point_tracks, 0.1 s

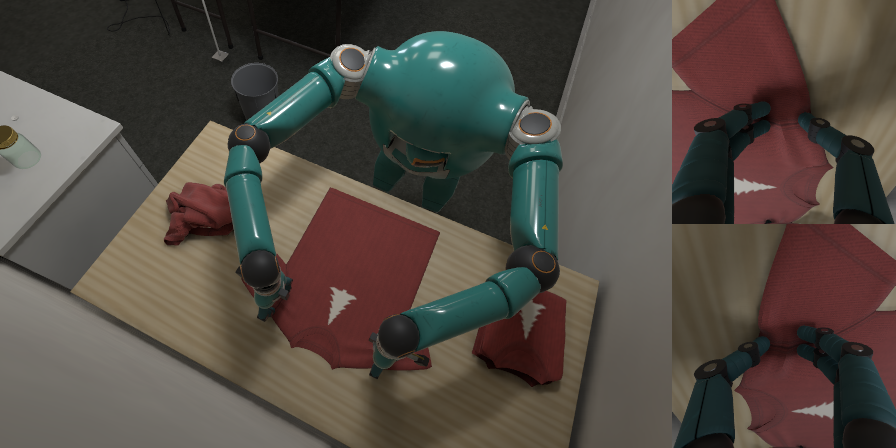R -147 189 945, -1 44 90, 43 -81 40, 30, tips 0 -25 145, 12 22 146, -12 22 146. L 106 300 893, -2 44 90, -44 80 -40, 31, tips 0 25 145, 12 -23 146, -12 -23 146. Base. Camera 950, 1 -44 -90
0: (268.1, 285.8, 0.838)
1: (270.1, 309.3, 0.935)
2: (280.2, 291.3, 0.955)
3: (0.000, -0.025, 0.145)
4: (0.012, 0.022, 0.146)
5: (-0.012, 0.022, 0.146)
10: (388.3, 344.6, 0.786)
11: (376.4, 362.8, 0.883)
12: (385.1, 342.3, 0.904)
13: (0.000, 0.025, 0.145)
14: (0.012, -0.023, 0.146)
15: (-0.012, -0.023, 0.146)
base: (0.000, 0.000, 0.000)

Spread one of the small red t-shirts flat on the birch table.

0: (268.1, 286.1, 0.840)
1: (270.5, 308.9, 0.939)
2: (279.8, 292.1, 0.957)
3: (0.000, -0.021, 0.145)
4: (0.012, 0.020, 0.146)
5: (-0.012, 0.020, 0.146)
10: (388.1, 344.8, 0.787)
11: (377.4, 360.3, 0.887)
12: (383.9, 345.1, 0.902)
13: (0.000, 0.016, 0.142)
14: (0.012, -0.017, 0.144)
15: (-0.012, -0.016, 0.144)
